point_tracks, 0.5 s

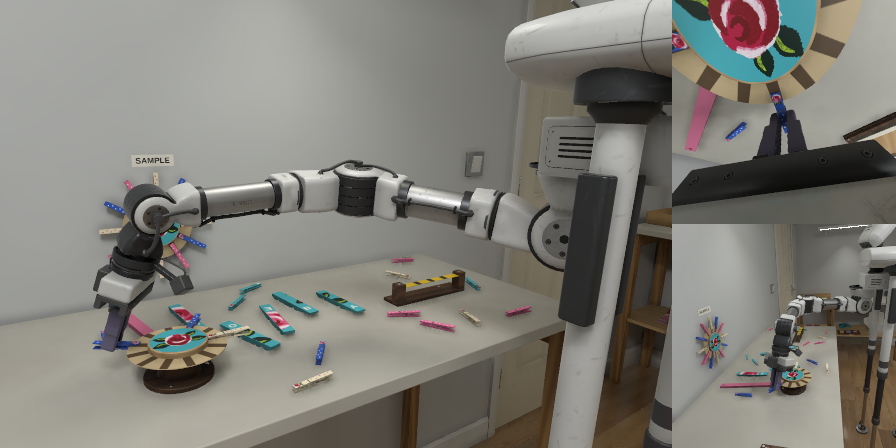R -355 184 742, -34 92 18, 3 20 -98, 10. Base. Camera 398, 2 -98 -20
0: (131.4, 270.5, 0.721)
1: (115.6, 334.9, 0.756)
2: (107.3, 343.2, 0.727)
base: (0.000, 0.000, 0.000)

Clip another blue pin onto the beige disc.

0: (139.4, 270.4, 0.721)
1: (122.6, 336.3, 0.752)
2: (117.3, 341.9, 0.732)
